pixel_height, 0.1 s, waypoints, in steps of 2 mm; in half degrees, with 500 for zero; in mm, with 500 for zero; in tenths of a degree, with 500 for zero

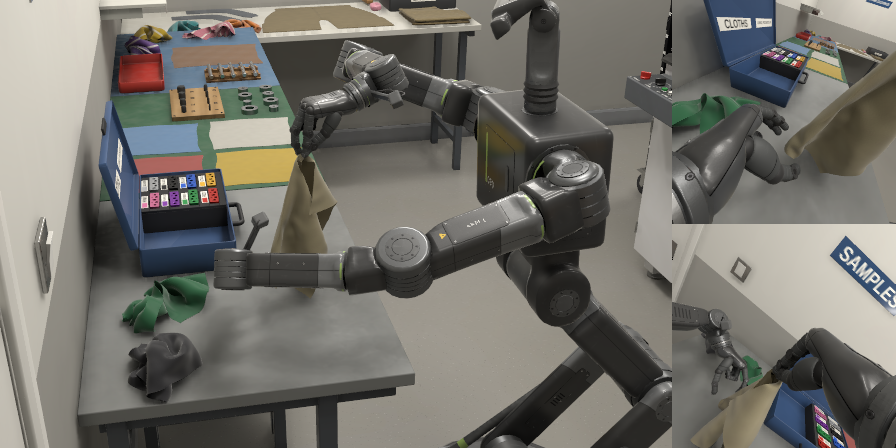R -69 633 1632, -45 87 -19, -81 -49 -34, 0, tips 14 42 124, 23 43 123, 7 51 127, -10 43 56, -22 41 51. L -155 873 1567, 52 64 56, 73 0 -69, 57, tips 15 -11 124, 24 -83 125, 7 -83 125, -10 -40 66, -22 -39 59. Base. Camera 1808, 0 44 90, 100 1 0

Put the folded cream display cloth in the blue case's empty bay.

R303149587500500500500t506535481i495488494m496480488r500500500l501499501 L267275462496499504501t500501500i500499501m500500500r500500499l501500499 B500500500
